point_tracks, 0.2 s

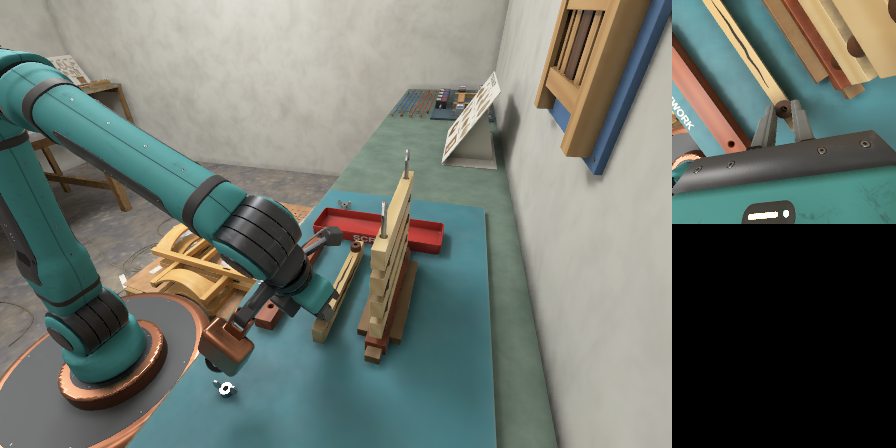R -25 150 573, 31 59 74, 75 33 -58, 21. Camera 1270, -4 -84 -54
0: (292.7, 276.4, 0.484)
1: (312.4, 303.4, 0.585)
2: (329.5, 314.8, 0.562)

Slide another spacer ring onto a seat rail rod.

0: (291.1, 262.9, 0.471)
1: (316.0, 295.7, 0.565)
2: (324.5, 301.2, 0.554)
